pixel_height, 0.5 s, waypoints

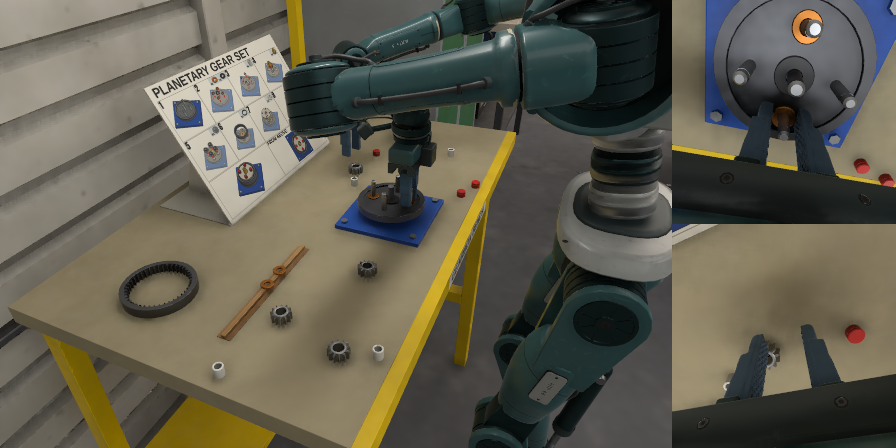R 14 517 1105, -1 100 1, 56 0 83, 33. L 118 509 857, 0 100 -1, 43 0 90, 22. Base. Camera 563, -2 55 83, 100 4 0

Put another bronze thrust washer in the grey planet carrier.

L408198048500500500490 B500500500
